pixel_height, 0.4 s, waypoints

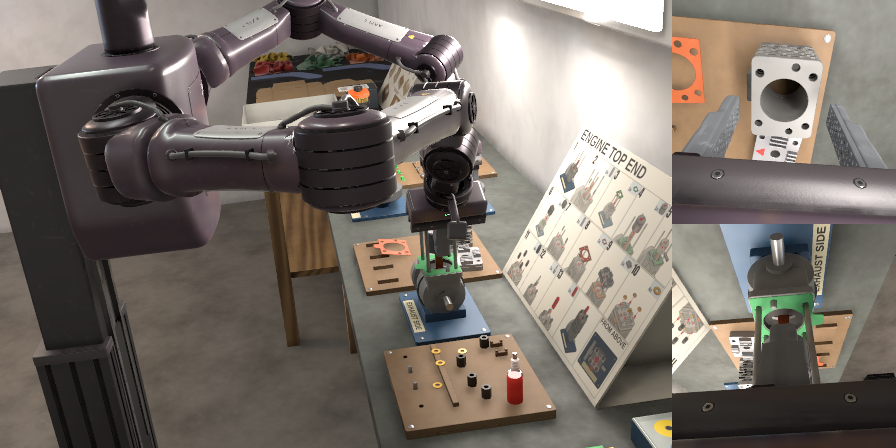R 114 498 1091, -5 88 46, -100 0 -10, 0. L 172 541 1399, 0 100 0, 100 0 9, 72. Base. Camera 630, -4 38 93, 99 11 0

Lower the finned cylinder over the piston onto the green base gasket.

R441246131500500500500 L452213059500500500500 B500500500
